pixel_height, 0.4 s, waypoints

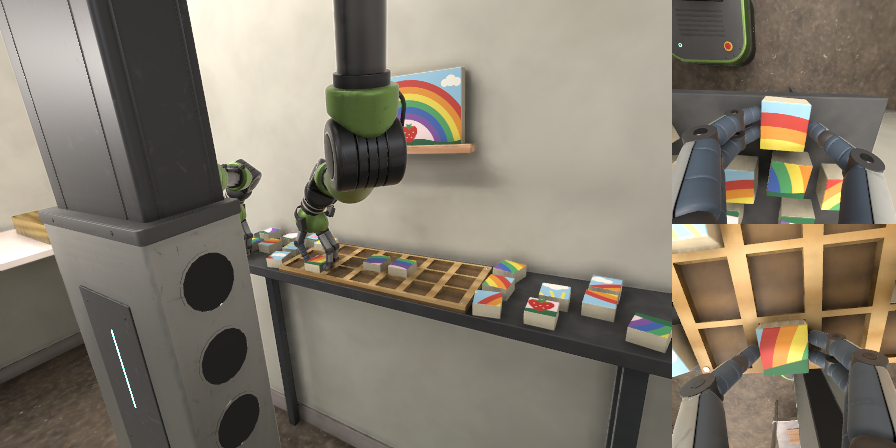R -84 374 906, 3 100 4, 81 0 -58, 52, tips 0 -35 145, 12 34 147, -12 34 147. L -345 379 1083, -6 99 -8, -78 0 63, 48, tips 0 33 146, 12 -32 147, -12 -32 147. Base. Camera 408, -3 29 96, 100 10 0

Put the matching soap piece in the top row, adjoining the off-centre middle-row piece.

R317259038500500500501t500500500i500501500m500501500 L235246032500500500482t500486496i500512497m500512497 B500500500
